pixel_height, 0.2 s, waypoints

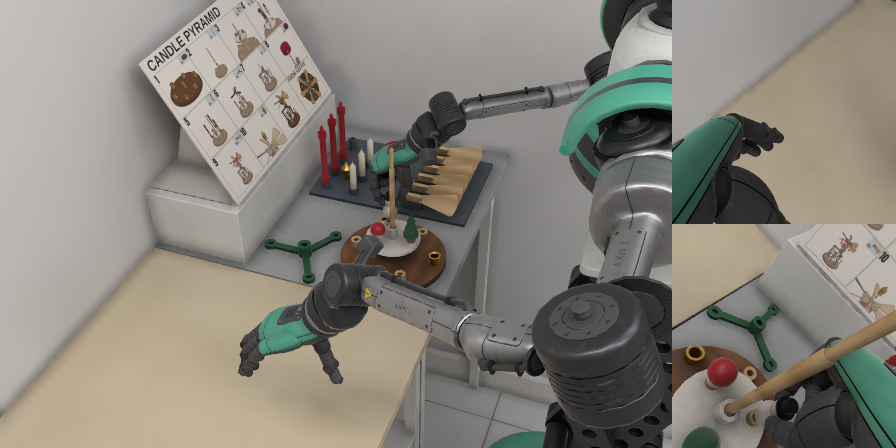R 52 956 1265, 0 100 1, -97 0 23, 6, tips 16 32 124, 16 61 126, 7 44 63, -10 42 56, -22 42 51. L -102 848 754, 1 100 0, 94 -1 -35, 96, tips 15 12 123, 21 -106 124, 4 -106 125, -13 -107 122, -28 -104 102. Base. Camera 1075, -3 62 78, 100 6 0

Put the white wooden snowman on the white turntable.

R389202113507500502494t501511496i502489497m500500500r501500500l501499501 L295365227500500501500 B500500500
